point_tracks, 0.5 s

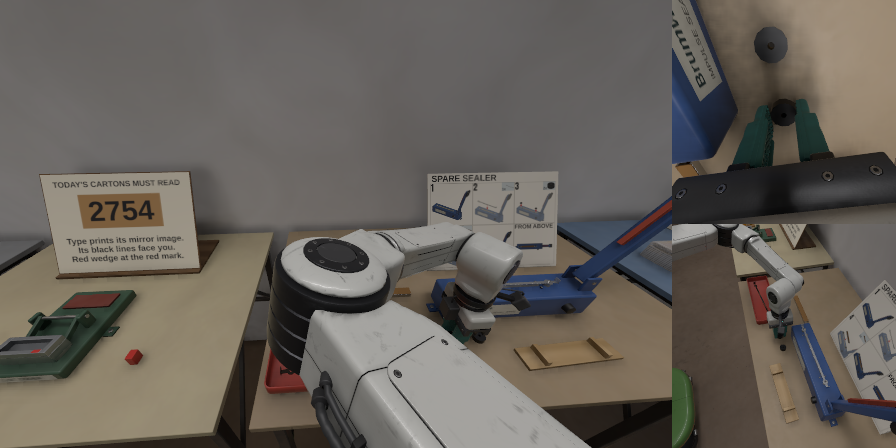R 264 251 508, 0 84 54, 6 54 -84, 26. Base. Camera 509, 0 -84 -54
0: (468.7, 298.7, 0.443)
1: (446.5, 324.1, 0.528)
2: (456.6, 343.6, 0.489)
base: (0.000, 0.000, 0.000)

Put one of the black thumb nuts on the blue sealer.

0: (471.6, 294.3, 0.434)
1: (451.1, 325.7, 0.508)
2: (455.7, 334.2, 0.491)
